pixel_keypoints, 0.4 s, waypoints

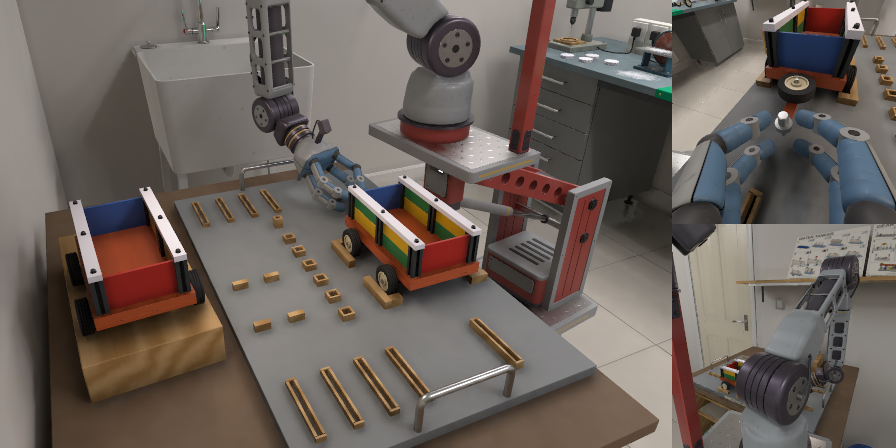R 27 -54 1117, 61 73 -31, -71 33 -62, 25, tips 18 -21 146, 18 20 146, -18 17 146, -18 -17 146. Base. Camera 546, 1 -87 -48

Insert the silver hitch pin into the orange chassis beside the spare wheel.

R467366500510424498497432501t500500500i500500501m500502501r500498501 B500500500
